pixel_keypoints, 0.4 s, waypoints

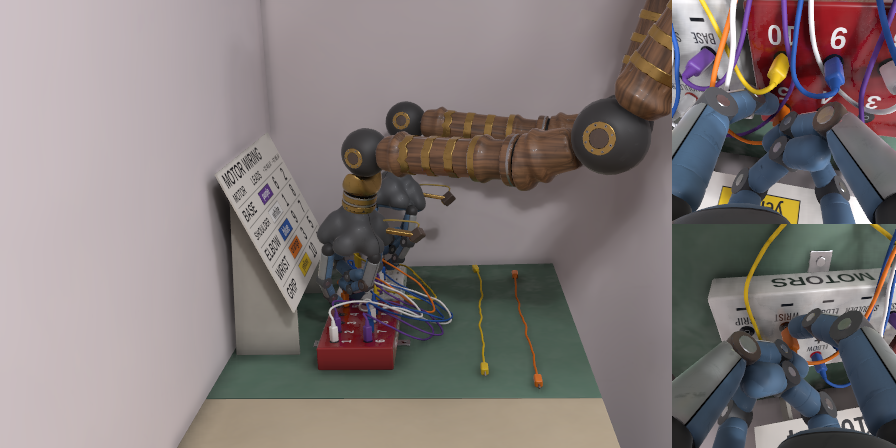R 98 73 1825, -15 98 9, -77 -6 -63, 0, tips 0 17 152, 20 0 179, 0 -23 112, -20 0 178. L 20 131 1636, -10 89 44, 61 41 -68, 0, tips 0 -13 151, 20 -1 179, 0 25 113, -20 0 179. Base. Camera 600, -6 -97 -25

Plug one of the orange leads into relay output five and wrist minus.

R557475503552561503545561503t500485509i501500500m500498502r500500500 L518529500515619499508609501t500505505i500500500m500500500r500500500 B500500500
